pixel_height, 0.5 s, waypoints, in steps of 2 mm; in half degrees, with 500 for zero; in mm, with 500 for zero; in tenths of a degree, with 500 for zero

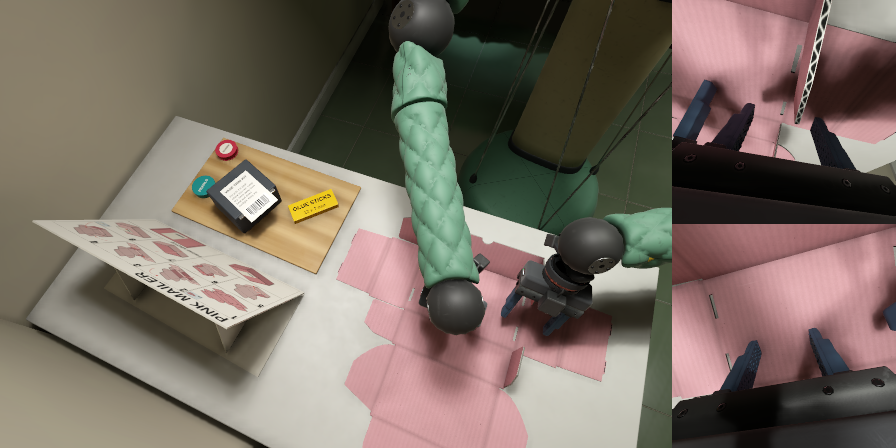R 154 854 246, 14 94 31, 91 0 -40, 60. L 288 827 200, -24 92 -32, 90 9 -43, 70. Base. Camera 1671, -8 89 45, 100 9 0

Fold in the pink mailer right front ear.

R449300404501500500501 L527307410487496495500 B500500500
